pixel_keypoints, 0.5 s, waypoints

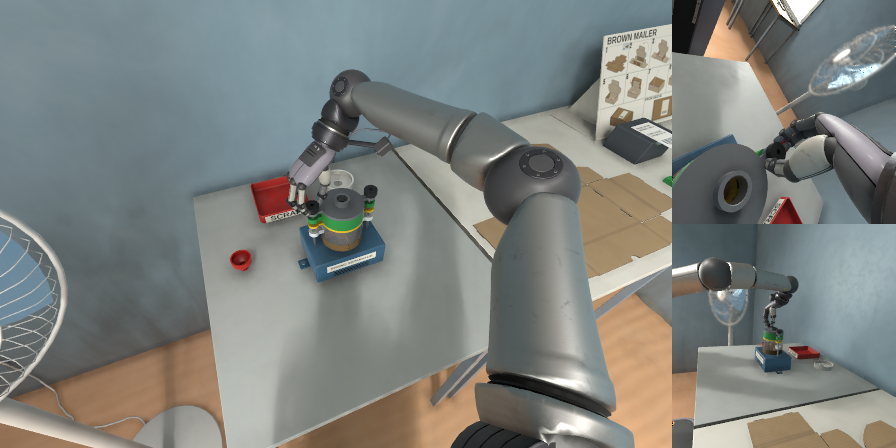R -44 -35 582, -1 67 74, -77 47 -43, 19, tips 13 23 105, 20 55 105, 4 55 105, -8 36 47. Base. Head -22 48. Camera 580, 0 -67 -74

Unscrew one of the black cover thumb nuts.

R471389500488470487463471514t501495500i500505501m500505500r500500500 B500500499 E501500
